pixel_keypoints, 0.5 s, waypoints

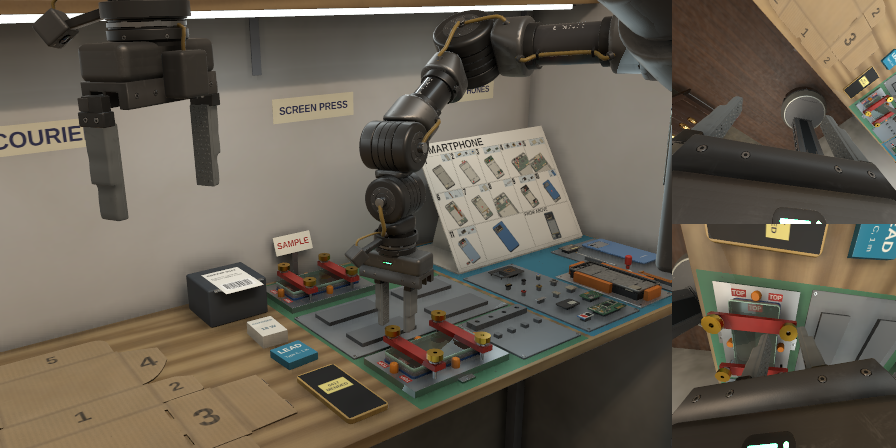R 98 156 1093, 3 96 29, -80 -15 58, 37. L -147 -32 575, 3 96 29, 44 -27 85, 110. Base. Camera 1391, -3 -96 -29

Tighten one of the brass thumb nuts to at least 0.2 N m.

R554551505566652524545655487 L314227500 B500500500
